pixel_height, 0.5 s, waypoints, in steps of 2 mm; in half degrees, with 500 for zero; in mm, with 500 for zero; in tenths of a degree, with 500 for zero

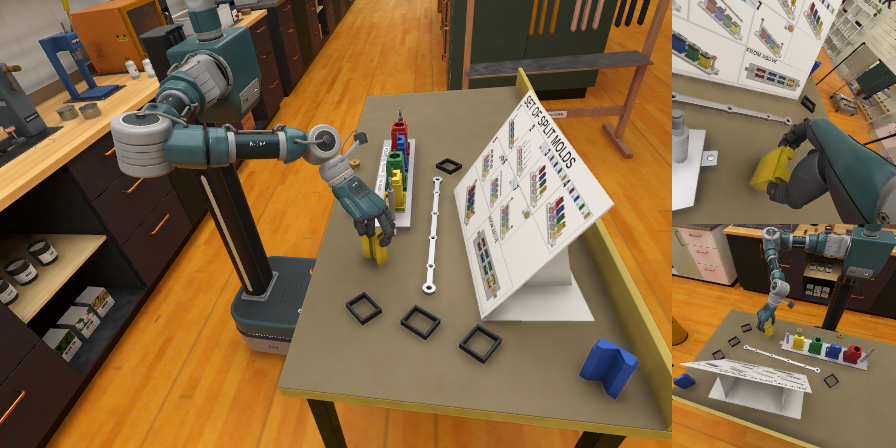R 1 555 643, 0 100 0, 72 0 -69, 49, tips 15 16 124, 23 79 125, 6 79 125, -10 40 63, -21 39 57. Base. Camera 1481, -9 62 78, 99 14 0

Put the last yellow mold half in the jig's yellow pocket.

R371225474500499499485t502526495i499485498m500486497r500500495l500500496 B500500500
